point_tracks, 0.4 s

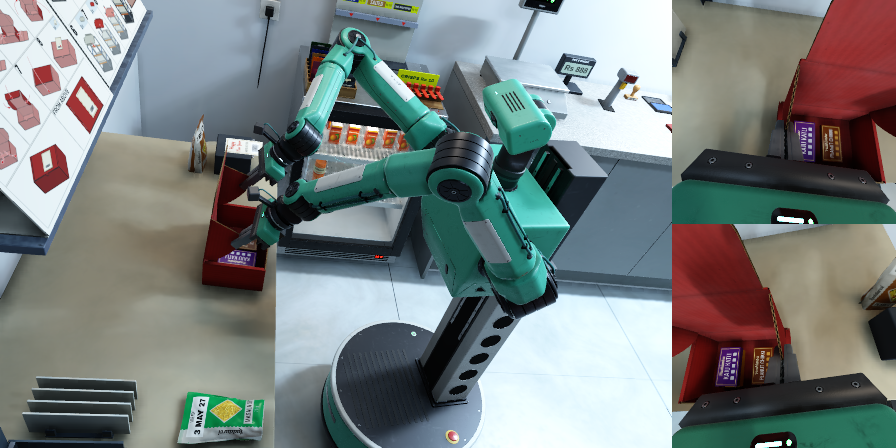R -240 -106 1394, -77 52 37, -13 -69 71, 2. L -230 41 1234, -78 44 44, 5 -67 74, 2. Base. Camera 1052, 20 -72 -66
0: (277.0, 156.9, 1.350)
1: (244.0, 185.5, 1.387)
2: (243.9, 180.2, 1.402)
10: (274.1, 217.7, 1.181)
11: (237.6, 237.5, 1.242)
12: (235.9, 243.9, 1.226)
base: (0.000, 0.000, 0.000)

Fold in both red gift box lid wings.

0: (288.5, 177.9, 1.364)
1: (248.4, 195.6, 1.394)
2: (249.7, 191.0, 1.409)
10: (287.5, 226.3, 1.235)
11: (243.4, 243.0, 1.268)
12: (243.6, 249.2, 1.254)
